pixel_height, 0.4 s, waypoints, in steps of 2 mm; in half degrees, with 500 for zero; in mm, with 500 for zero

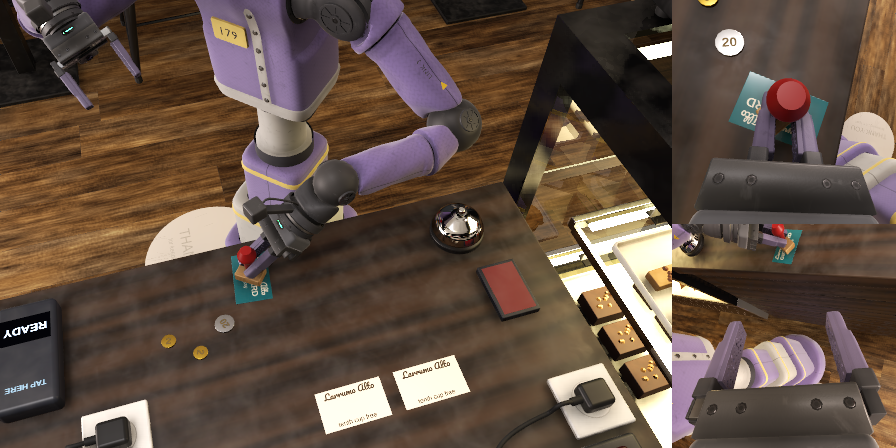R -314 583 682, 58 59 -56, -79 25 -55, 68. L -124 773 509, -70 62 -36, -45 0 89, 12. Camera 1725, 0 80 60, 100 0 0

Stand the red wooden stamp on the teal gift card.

R108084571500500500500 L249264475500500500488
